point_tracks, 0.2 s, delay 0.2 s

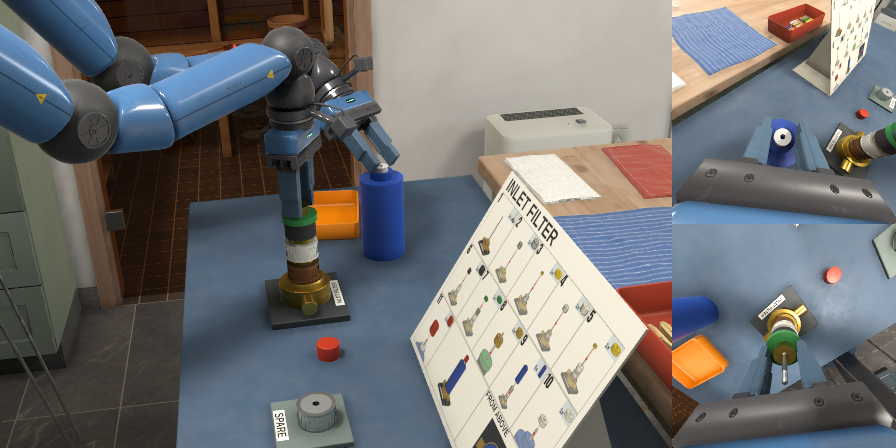R -56 -31 1284, 5 90 43, -35 42 -84, 36. L 74 -107 1425, 56 79 -27, -74 32 -58, 34. Base. Camera 695, -5 -90 -43
0: (291.4, 124.8, 1.232)
1: (304.4, 194.4, 1.307)
2: (289.8, 209.5, 1.260)
10: (339.6, 103.6, 1.458)
11: (368.4, 162.8, 1.410)
12: (391.8, 153.7, 1.441)
base: (0.000, 0.000, 0.000)

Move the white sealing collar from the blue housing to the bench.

0: (291.8, 125.3, 1.231)
1: (315.6, 199.0, 1.291)
2: (279.2, 205.5, 1.276)
10: (339.2, 104.1, 1.458)
11: (371.7, 161.8, 1.414)
12: (387.7, 155.6, 1.436)
